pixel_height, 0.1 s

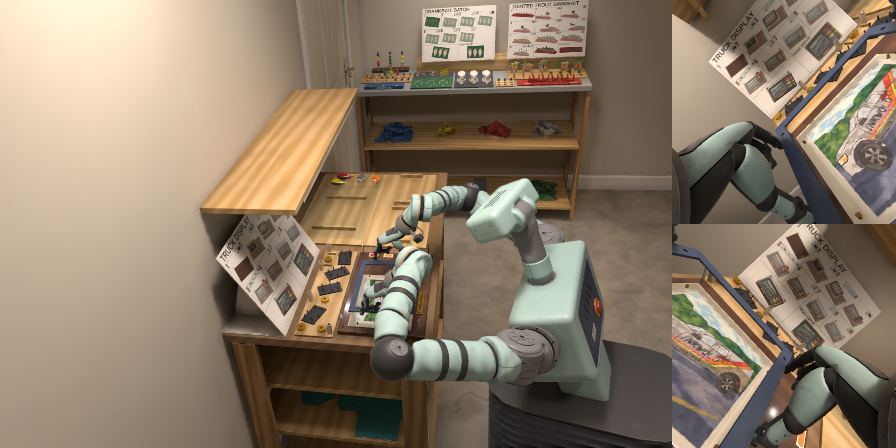R 60 999 1384, -1 100 1, -98 -1 20, 52, tips 12 -7 103, 14 80 106, 5 37 62. L 12 999 1146, -2 100 0, 98 2 -19, 56, tips 10 10 102, 13 -82 106, 5 -36 62. Base. Camera 1085, -5 53 85, 100 10 0

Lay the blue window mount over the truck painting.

R388259086500499500499t506500500i504498501m500500500 L377311087500501500483t504497501i506506502m500499499 B497513500
